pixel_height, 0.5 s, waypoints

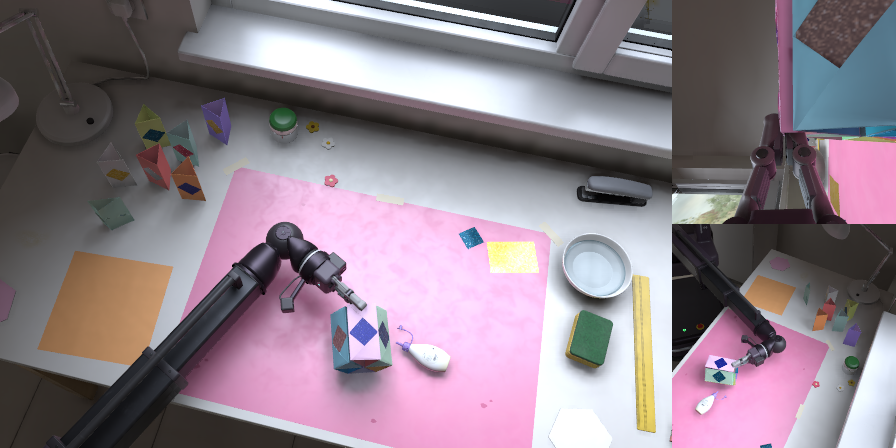R 60 1074 359, 73 -5 -68, 2 100 -4, 1. Camera 1174, 1 90 44, 100 -1 0

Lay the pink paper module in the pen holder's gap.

R357304096502499501499
